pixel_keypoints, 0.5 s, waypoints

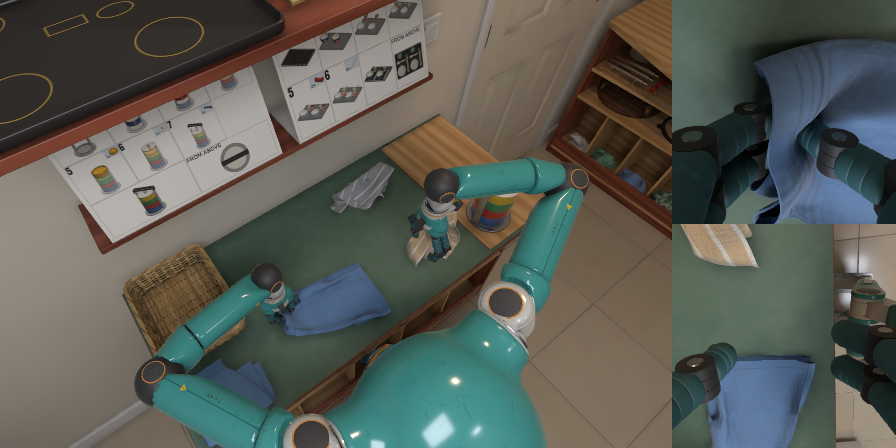R 225 50 1098, 3 55 83, 54 69 -48, 55, tips 0 -37 145, 12 35 146, -12 36 146. L -146 250 1198, 5 53 84, 84 -49 25, 0, tips 0 16 143, 12 0 145, -12 1 145. Base. Camera 1148, -3 -56 -83

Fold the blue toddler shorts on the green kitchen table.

R595488500577510502598546498i500500500m500500500 L442598485452623486444630484t500470483i500523485m500524484 B500500500
